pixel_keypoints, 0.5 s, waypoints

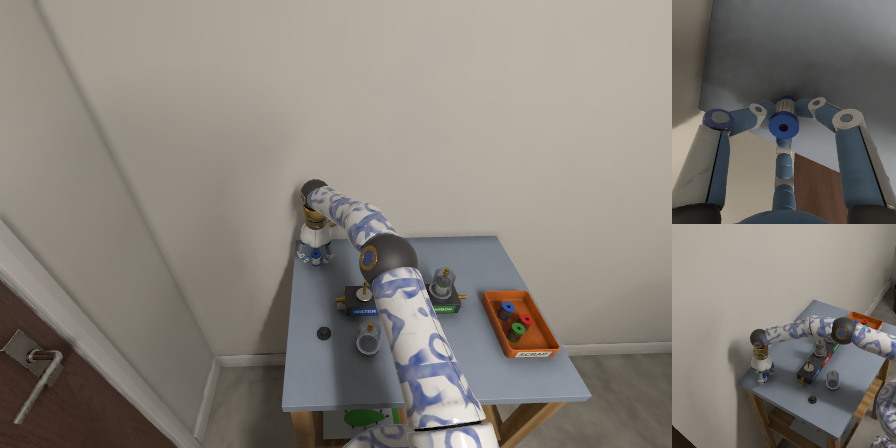R -61 97 984, -4 68 73, -1 73 -68, 24, tips 0 -19 147, 18 10 147, -18 10 147. Base. Camera 749, 0 -76 -66

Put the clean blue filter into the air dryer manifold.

R482501474483537471482548482t500510495i487492493m513492493 B500500500
